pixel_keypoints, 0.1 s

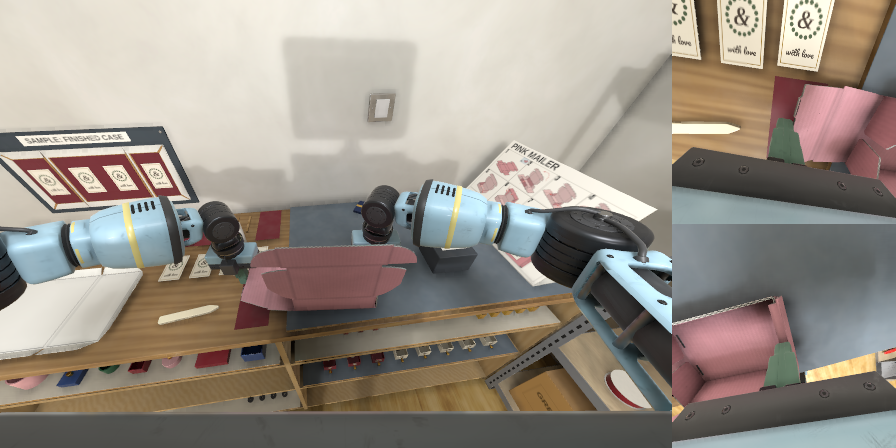R 94 119 612, -1 75 66, 100 -1 2, 0. L -254 151 619, -1 75 66, 100 -3 4, 0. Base. Head 0 41. Camera 584, 0 -75 -66

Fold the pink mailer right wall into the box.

R539520512530566509537566510 L400525484416571486408571486 B500500500
